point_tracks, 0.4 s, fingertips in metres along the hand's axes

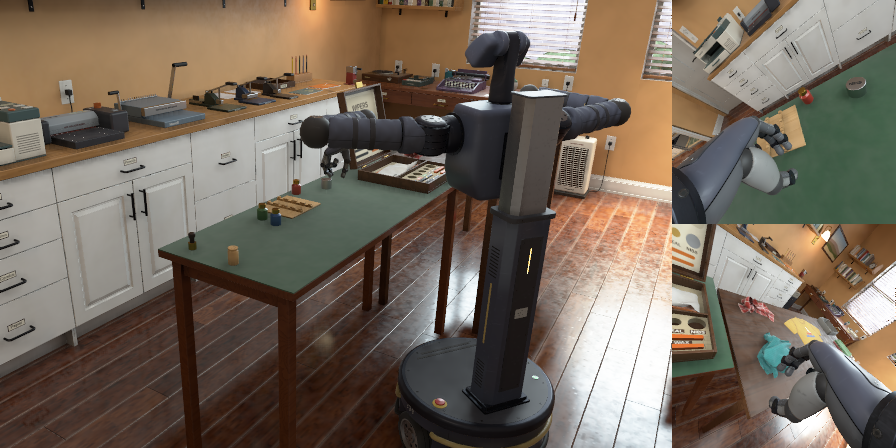R 666 -369 2421, -7 85 52, -23 -52 82, 39, tips 15 20 124, 24 74 126, 7 74 125, -10 40 66, -21 39 59. L 3 -176 2095, 0 93 36, 95 11 -30, 28, tips 15 -25 125, 24 -69 126, 6 -69 125, -10 -40 66, -21 -39 60. Base. Camera 1510, 3 -93 -37
0: (507.0, 102.9, 2.359)
1: (504.0, 134.3, 2.397)
2: (497.3, 128.5, 2.446)
3 thumb: (0.015, 0.020, 0.124)
4 index: (0.024, 0.074, 0.126)
5 middle: (0.007, 0.074, 0.125)
6 ring: (-0.010, 0.040, 0.066)
7 little: (-0.021, 0.039, 0.059)
10: (335.8, 138.6, 2.052)
11: (342.4, 173.1, 2.087)
12: (329.2, 171.9, 2.102)
13 thumb: (0.015, -0.025, 0.125)
14 index: (0.024, -0.069, 0.126)
15 middle: (0.006, -0.069, 0.125)
16 ring: (-0.010, -0.040, 0.066)
17 little: (-0.021, -0.039, 0.060)
base: (0.000, 0.000, 0.000)

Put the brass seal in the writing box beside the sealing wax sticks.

0: (507.1, 103.0, 2.359)
1: (504.1, 134.4, 2.397)
2: (497.4, 128.6, 2.446)
5 middle: (0.006, 0.074, 0.125)
7 little: (-0.022, 0.039, 0.059)
10: (313.8, 142.3, 1.991)
11: (320.4, 177.8, 2.028)
12: (306.5, 176.5, 2.039)
14 index: (0.024, -0.068, 0.126)
15 middle: (0.006, -0.070, 0.125)
base: (0.000, 0.000, -0.001)
